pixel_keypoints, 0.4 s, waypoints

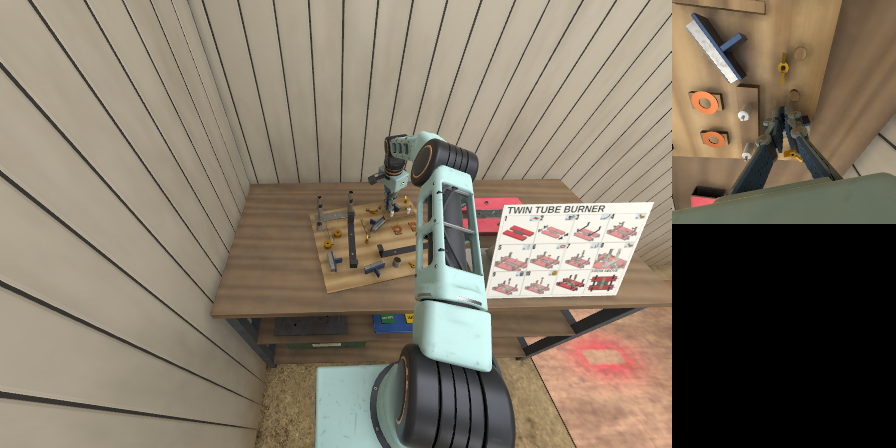R 218 -77 997, 9 61 79, -55 -62 55, 5. Base. Head -2 48. Camera 728, 0 -66 -75

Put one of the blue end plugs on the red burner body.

R559420450557457458554454452
